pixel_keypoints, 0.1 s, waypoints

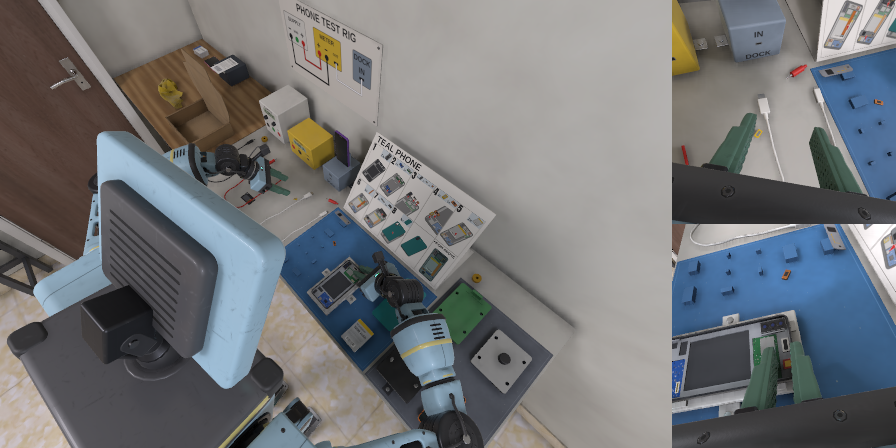R 74 146 974, -46 -13 88, 75 -58 31, 14. L -172 -131 1071, 71 27 65, 18 82 -54, 54. Base. Camera 945, -5 -53 -85

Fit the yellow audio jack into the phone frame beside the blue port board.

R547584488 L417420500 B500500500
